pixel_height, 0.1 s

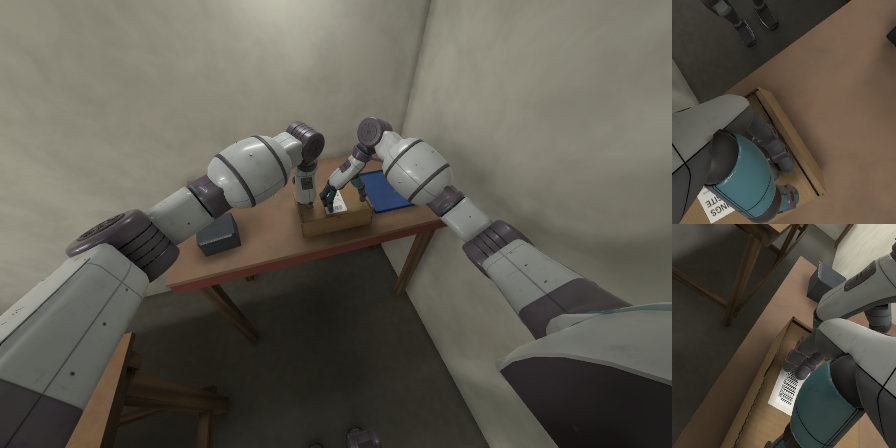R 37 553 599, 12 99 4, -96 13 -26, 99, tips 22 -2 153, 30 118 155, 6 118 155. L -125 546 642, -20 70 68, -20 -71 67, 17, tips 21 -39 153, 30 -77 155, 6 -77 155. Base. Camera 664, 0 75 67, 100 0 0

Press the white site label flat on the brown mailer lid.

R347196132500502499501t500498500i500501500m500501500 L299188139500500501510t500502500i500498499m500483503 B500500500
